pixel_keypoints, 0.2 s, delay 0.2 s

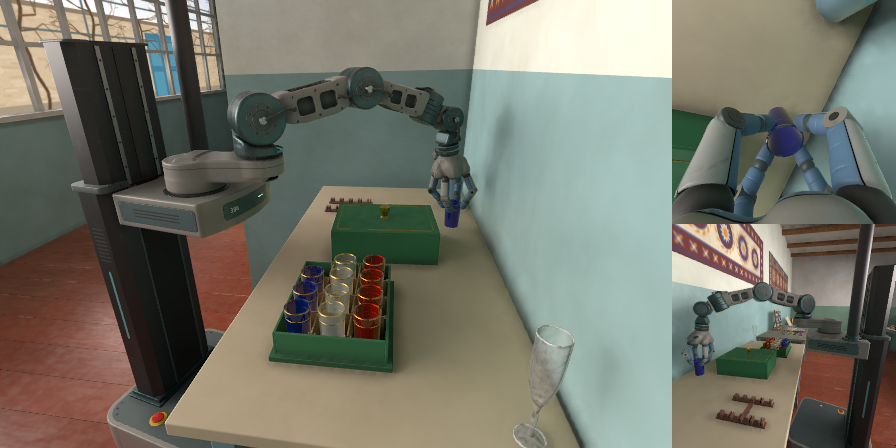R 361 -63 1153, 20 89 41, 82 8 -57, 40, tips 0 -29 157, 30 0 156, 0 30 157, -29 0 157. Base. Camera 481, -2 -92 -39

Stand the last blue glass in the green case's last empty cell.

R608375453604433452619434458t500508497i487500495m500486494r515500494 B500500500
